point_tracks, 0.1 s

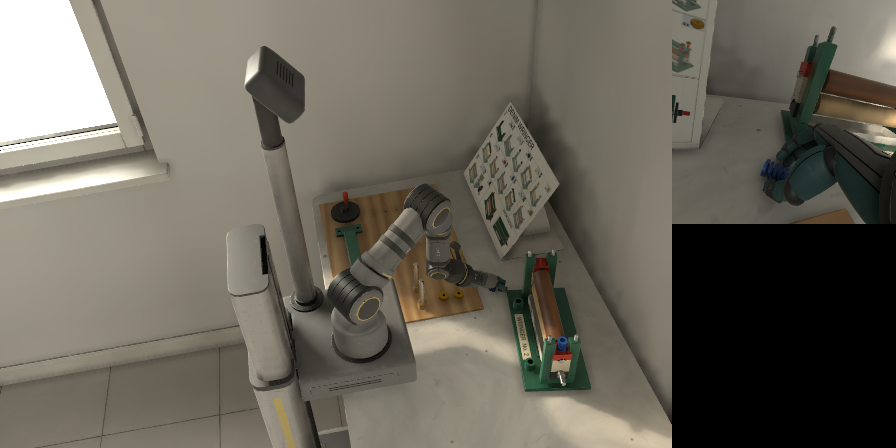R 446 172 2001, 41 29 86, 86 17 -47, 28, tips 13 20 104, 18 60 105, 3 60 105. Base. Camera 2283, -12 -73 -67
0: (482.4, 273.9, 1.897)
1: (484.1, 281.8, 2.012)
2: (500.4, 285.4, 1.990)
3: (0.013, 0.020, 0.104)
4: (0.018, 0.060, 0.105)
5: (0.003, 0.060, 0.105)
base: (0.000, 0.000, 0.000)

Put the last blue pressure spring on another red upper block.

0: (482.4, 274.6, 1.898)
1: (483.9, 282.4, 2.014)
2: (500.6, 286.1, 1.990)
3: (0.013, 0.019, 0.104)
5: (0.003, 0.059, 0.105)
